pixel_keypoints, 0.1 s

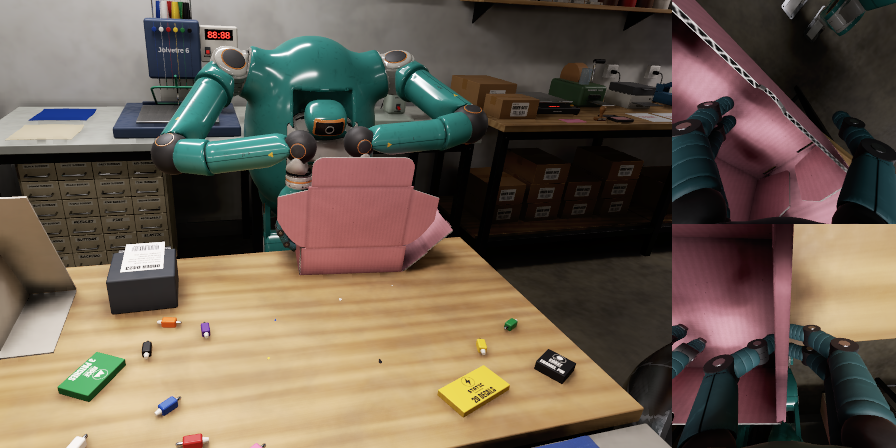R -93 46 1145, -6 91 42, -97 4 -23, 4, tips 0 -13 143, 12 9 144, -12 7 143. L 51 22 1209, -1 89 47, 59 -37 72, 110, tips 0 64 146, 12 -62 147, -12 -63 146. Base. Camera 564, 5 -90 -43

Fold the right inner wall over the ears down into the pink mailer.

R462457500464527500457528501t500516493i500486495m500489496 L521442498534493501503524496t500500500i500500500m500500500
